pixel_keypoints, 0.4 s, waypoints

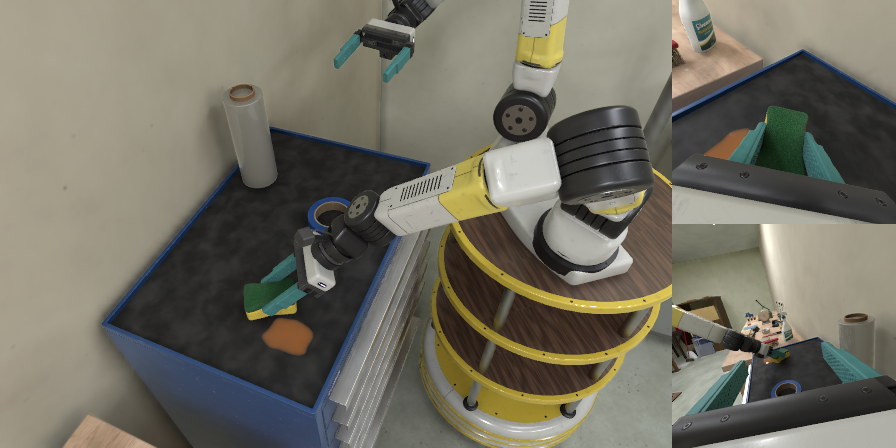R 58 -336 1064, -52 72 -46, -85 -36 38, 110. L -125 135 941, -72 55 43, -15 -72 68, 53. Camera 819, -5 -68 -73

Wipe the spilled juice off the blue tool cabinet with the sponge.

R551221500552277500500255500 L479565512435592509436634514
